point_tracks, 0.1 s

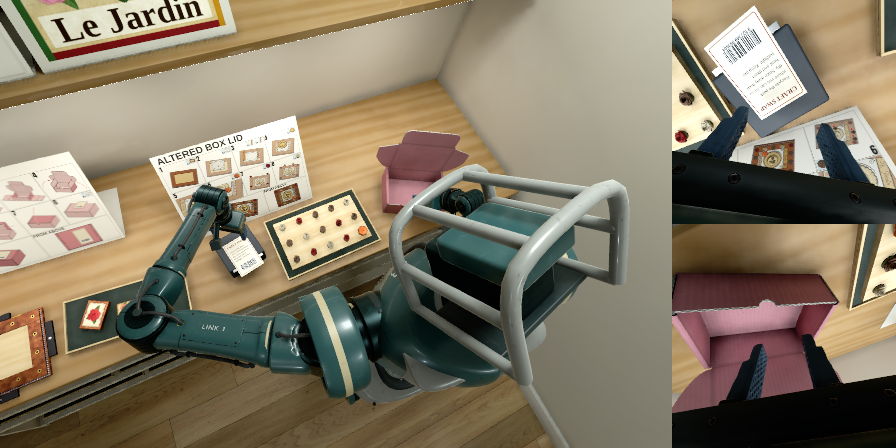R 280 -88 1083, -38 -15 91, -91 22 -34, 40. L -310 27 971, -9 40 91, -98 -19 -1, 76. Base. Camera 1063, 9 -40 -91
0: (446.9, 198.9, 0.974)
1: (429.1, 194.0, 1.094)
2: (413.7, 197.5, 1.073)
10: (219.0, 214.8, 0.862)
11: (211.9, 229.0, 0.970)
12: (244.7, 235.5, 0.972)
base: (0.000, 0.000, 0.000)

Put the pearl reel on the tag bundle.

10: (219.1, 214.7, 0.862)
11: (212.0, 229.0, 0.970)
12: (244.7, 235.4, 0.972)
base: (-0.003, 0.034, 0.018)
